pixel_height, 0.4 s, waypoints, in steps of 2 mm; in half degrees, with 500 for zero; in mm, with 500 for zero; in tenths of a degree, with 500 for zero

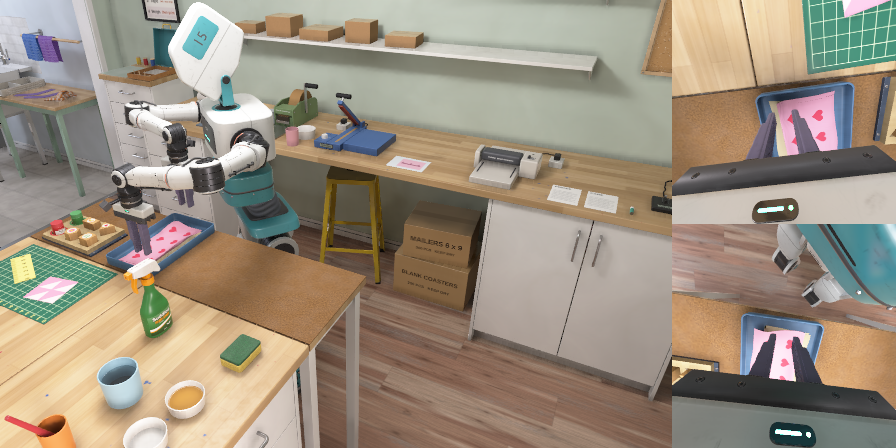R -552 843 1622, -1 100 -1, 89 0 -46, 30. L -634 881 1372, 0 100 0, -89 0 46, 30. Base. Camera 1837, -1 50 86, 100 2 0

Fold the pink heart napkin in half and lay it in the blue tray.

R175188505500499499540 L144239499500500500500 B500500500
